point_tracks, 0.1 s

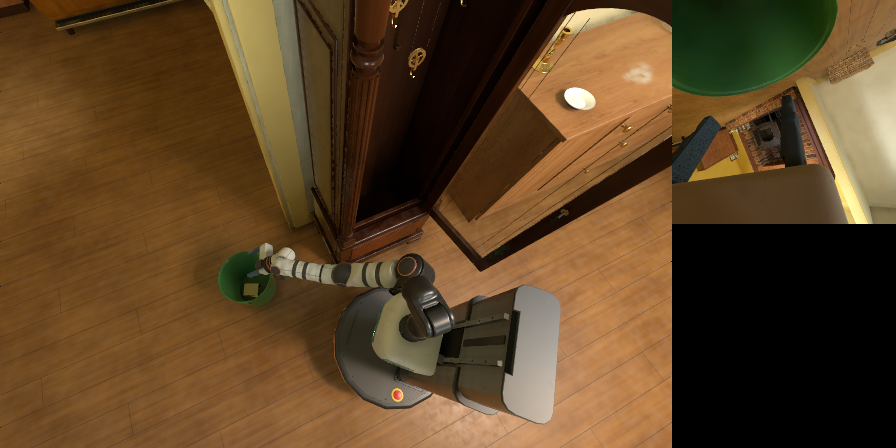R -368 216 1297, -79 39 47, 9 84 -54, 96. Camera 1630, 1 -40 -92
0: (269.0, 263.9, 1.241)
1: (250.6, 260.8, 1.328)
2: (249.0, 285.7, 1.266)

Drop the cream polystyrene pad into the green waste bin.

0: (267.6, 262.1, 1.216)
1: (248.9, 259.1, 1.303)
2: (247.2, 284.4, 1.241)
